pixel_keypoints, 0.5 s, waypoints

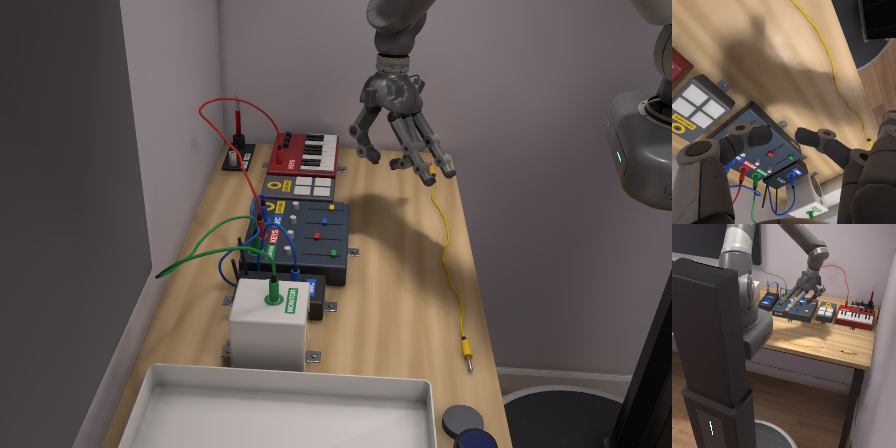R 92 -113 1335, -5 92 39, 73 30 -61, 27, tips 0 -26 158, 30 125 157, 0 24 160, -30 123 159. Base. Camera 1564, 4 -84 -54

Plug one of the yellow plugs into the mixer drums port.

R599403382581497390611503398t500500500i500500500m500500500r500502498 B500500500
